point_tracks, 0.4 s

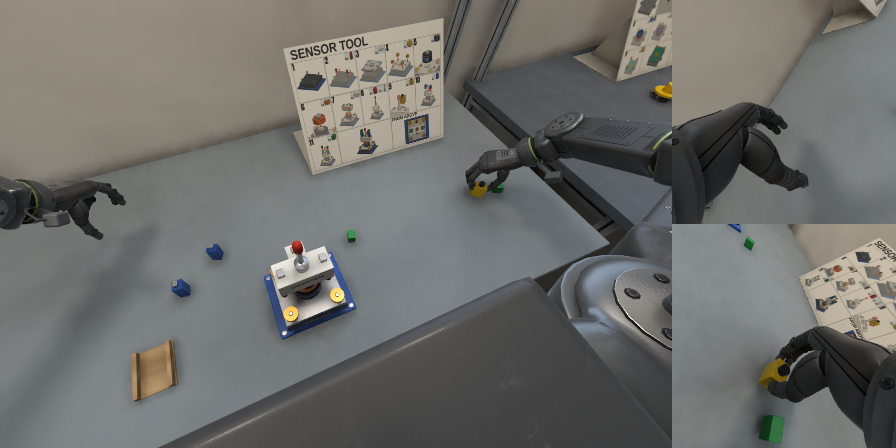R 369 -97 717, 0 54 84, -95 -26 16, 25, tips 13 20 104, 20 57 105, 6 57 105, -9 34 52, -17 33 47. L -443 -14 544, 0 54 84, -4 84 -54, 66, tips 12 0 104, 20 -78 105, 5 -79 106, -8 -34 56, -18 -33 50. Base. Head -23 57. Camera 583, 0 -54 -84
0: (503.3, 149.3, 0.615)
1: (488.5, 187.0, 0.713)
2: (470.3, 182.8, 0.720)
3: (0.013, 0.020, 0.104)
4: (0.020, 0.057, 0.105)
5: (0.006, 0.057, 0.105)
6: (-0.009, 0.034, 0.052)
7: (-0.017, 0.033, 0.047)
10: (54.3, 173.4, 0.443)
11: (95.5, 235.2, 0.521)
12: (116.9, 198.2, 0.568)
13: (0.012, 0.000, 0.104)
14: (0.020, -0.078, 0.105)
15: (0.005, -0.079, 0.106)
16: (-0.008, -0.034, 0.056)
17: (-0.018, -0.033, 0.050)
base: (0.000, 0.000, 0.000)
head: (-0.399, 0.998)

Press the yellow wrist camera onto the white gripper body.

0: (488.1, 144.2, 0.562)
1: (471.2, 184.6, 0.662)
2: (458.1, 182.5, 0.665)
3: (0.015, 0.041, 0.097)
4: (0.019, 0.046, 0.102)
5: (0.005, 0.048, 0.101)
6: (-0.009, 0.034, 0.050)
7: (-0.017, 0.033, 0.045)
10: (54.2, 173.4, 0.443)
11: (95.5, 235.3, 0.521)
12: (116.9, 198.2, 0.568)
13: (0.012, 0.001, 0.105)
14: (0.020, -0.079, 0.105)
15: (0.005, -0.080, 0.105)
16: (-0.008, -0.034, 0.055)
